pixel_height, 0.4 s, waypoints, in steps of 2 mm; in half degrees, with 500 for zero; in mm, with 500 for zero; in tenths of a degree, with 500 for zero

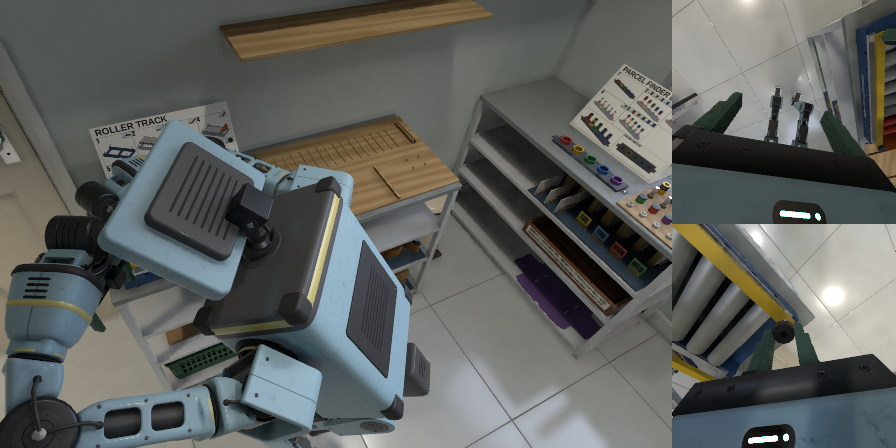R -499 980 715, 0 100 0, -8 0 -100, 28. L -398 815 478, 0 100 0, 18 0 98, 110. Base. Camera 1880, 5 75 66, 100 -7 0

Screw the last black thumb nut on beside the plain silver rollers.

R124257443500500500490 L113300533 B500500500
